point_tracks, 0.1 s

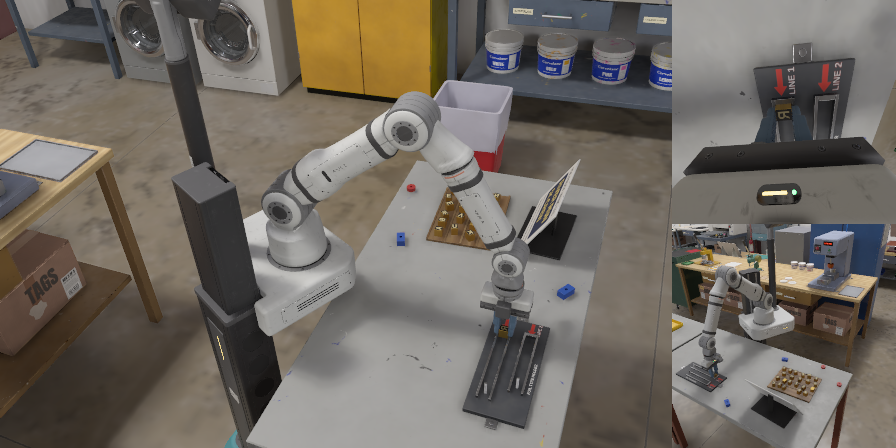R 397 248 1601, 9 79 61, 91 19 -37, 21. Base. Camera 1244, -9 -79 -61
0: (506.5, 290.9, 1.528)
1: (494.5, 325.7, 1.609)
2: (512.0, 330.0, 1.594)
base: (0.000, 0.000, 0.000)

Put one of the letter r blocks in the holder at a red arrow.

0: (506.5, 290.9, 1.528)
1: (491.3, 325.0, 1.612)
2: (515.2, 330.8, 1.591)
